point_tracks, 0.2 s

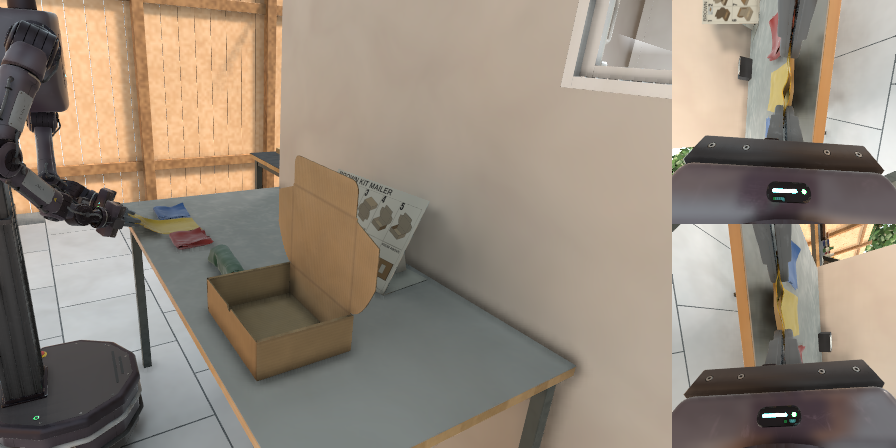R -693 -6 1654, 48 11 87, 40 -91 -11, 3. L -742 -35 1726, 90 36 26, -39 91 10, 3. Base. Camera 1461, 6 -94 -34
0: (103.6, 217.3, 1.549)
1: (133.7, 224.4, 1.655)
2: (136.0, 218.4, 1.653)
10: (95.8, 201.0, 1.695)
11: (128.8, 216.2, 1.727)
12: (131.0, 210.4, 1.725)
base: (0.000, 0.000, 0.000)

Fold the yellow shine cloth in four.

0: (106.9, 210.9, 1.549)
1: (135.4, 220.8, 1.655)
2: (138.0, 215.7, 1.654)
10: (99.0, 195.1, 1.695)
11: (130.5, 212.8, 1.727)
12: (133.0, 207.8, 1.726)
